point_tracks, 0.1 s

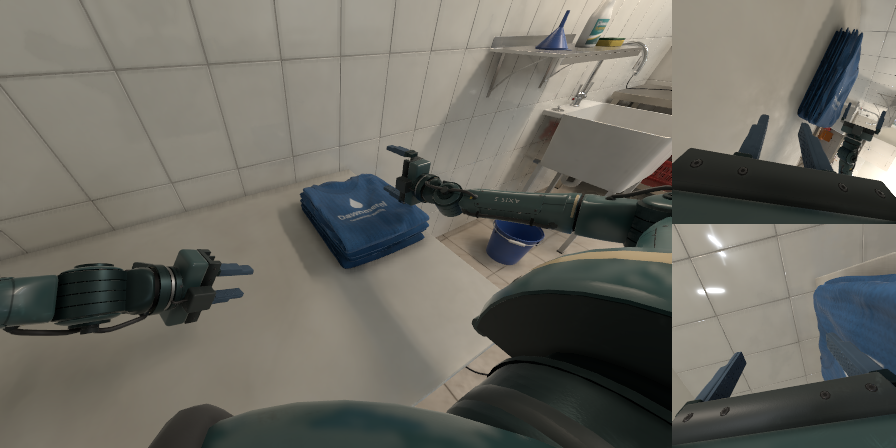R 154 -155 685, -47 -49 74, 4 82 57, 110. L -185 112 464, 52 13 85, 43 -89 -13, 41. Base. Head -28 40. Camera 1298, 0 -77 -64
0: (419.9, 184.1, 0.596)
1: (391.2, 145.7, 0.648)
2: (387.4, 189.0, 0.722)
10: (171.7, 286.7, 0.363)
11: (245.6, 266.9, 0.460)
12: (233.5, 294.2, 0.468)
base: (0.000, 0.000, 0.000)
head: (-0.489, 0.698)

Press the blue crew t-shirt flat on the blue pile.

0: (428.3, 188.2, 0.583)
1: (398.4, 148.6, 0.634)
2: (393.7, 192.4, 0.709)
10: (171.6, 286.8, 0.363)
11: (245.6, 267.0, 0.460)
12: (233.5, 294.3, 0.468)
